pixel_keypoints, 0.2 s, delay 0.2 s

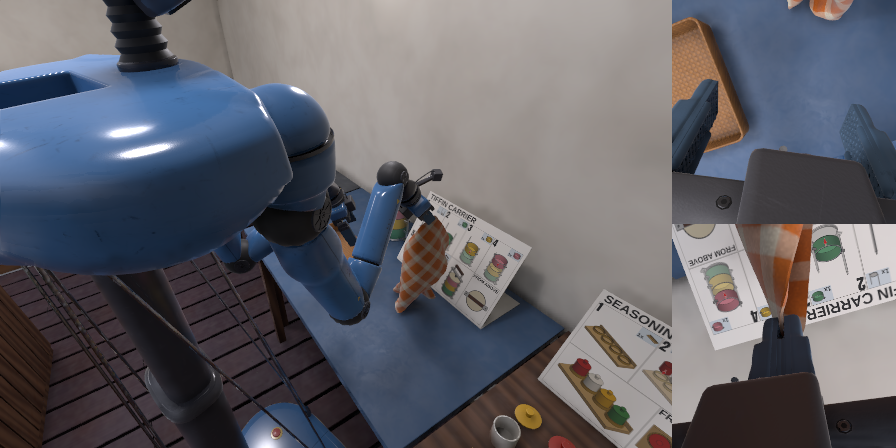R 266 -17 994, 58 44 69, -42 -56 71, 3. L 48 18 1048, 42 67 62, 3 66 -75, 94. Base. Camera 1749, -6 -82 -57

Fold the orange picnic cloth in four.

R588435473611469470603461478 L490464533499527542509486525 B500500500
